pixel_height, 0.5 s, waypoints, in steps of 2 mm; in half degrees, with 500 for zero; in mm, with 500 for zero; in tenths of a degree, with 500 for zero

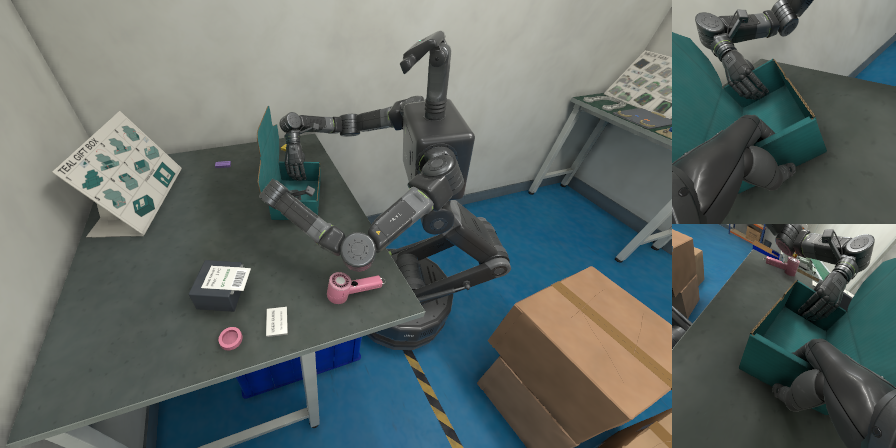R -125 745 1095, 19 98 -4, 1 -5 -100, 5, tips 17 37 124, 20 56 125, 4 58 124, -13 57 121, -28 58 109. L -118 744 849, 21 97 7, 2 7 -100, 4, tips 15 -33 124, 22 -51 126, 4 -52 125, -12 -53 121, -27 -55 109. Base. Camera 1569, 1 68 73, 100 -2 0

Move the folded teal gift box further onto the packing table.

R298175412500500500495t503517494i500490496m500499500r500498499l500500500 L293213413500500500496t500477491i498513495m500504497r500503498l500500500 B500500500
